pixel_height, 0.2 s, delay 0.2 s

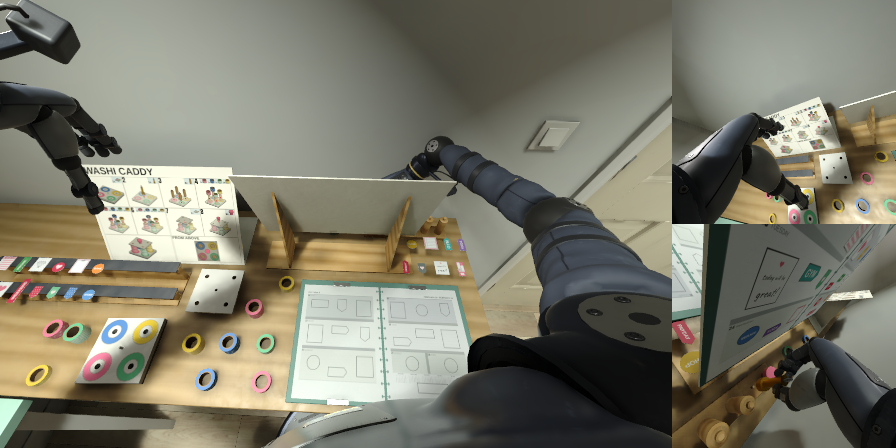R 159 604 528, -5 99 13, -94 0 -34, 8, tips 16 34 124, 23 57 125, 6 56 125, -10 41 58, -21 40 52. L -307 230 264, 0 100 0, 34 0 -94, 96, tips 15 12 123, 21 -106 124, 4 -106 125, -13 -107 122, -28 -104 102. Base. Head -20 52. Camera 725, 0 79 61, 100 0 0

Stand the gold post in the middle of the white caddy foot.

R395193199502500501492t501517494i499491497m500492496r499501499l500501499 L101172496 B500500500 E501500
